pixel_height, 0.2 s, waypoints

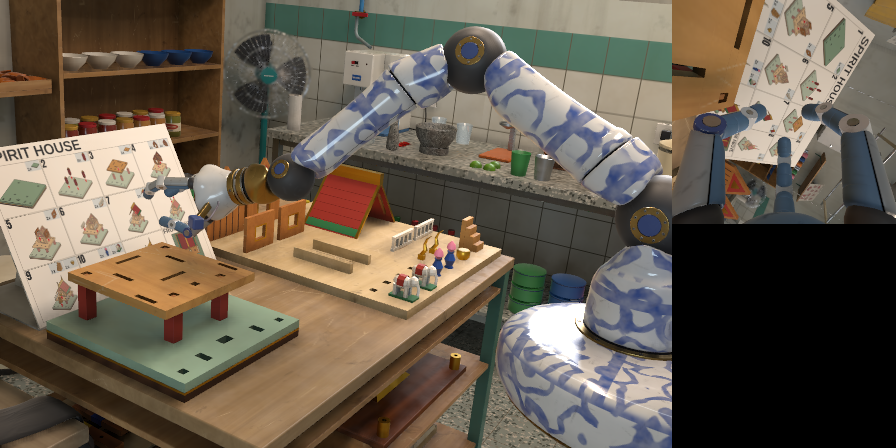R -265 368 1201, -87 33 37, -24 -93 28, 46, tips 0 -31 146, 27 16 146, -27 16 147. Base. Camera 555, 2 30 95, 100 -8 0

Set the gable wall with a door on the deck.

R177188189494496485501t500500500i500500500m500500500 B500500500
